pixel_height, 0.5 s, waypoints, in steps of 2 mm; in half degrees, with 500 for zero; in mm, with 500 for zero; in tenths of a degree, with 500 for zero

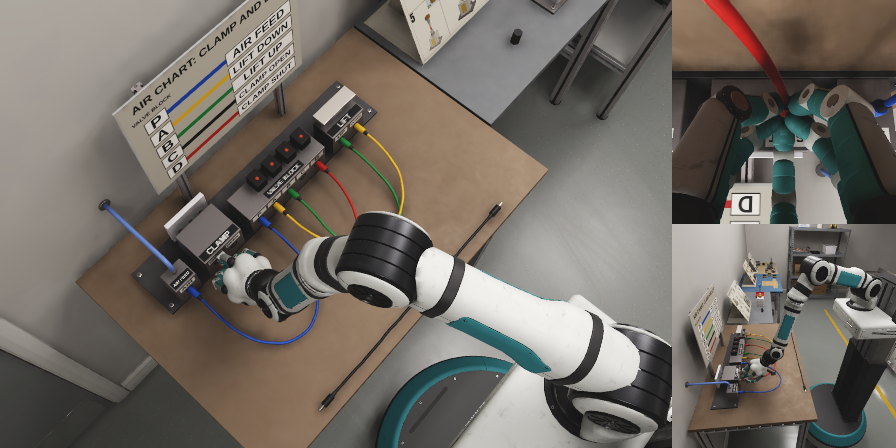R -217 1356 453, -50 74 45, -84 -55 -4, 6, tips 0 -13 147, 15 -2 146, 5 7 144, -7 9 145, -9 -3 144. Base. Camera 2264, 0 93 38, 100 0 0

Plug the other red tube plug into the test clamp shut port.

R227267455500500500494t500505497i491500496m496496497r503496497l503502498 B500500500
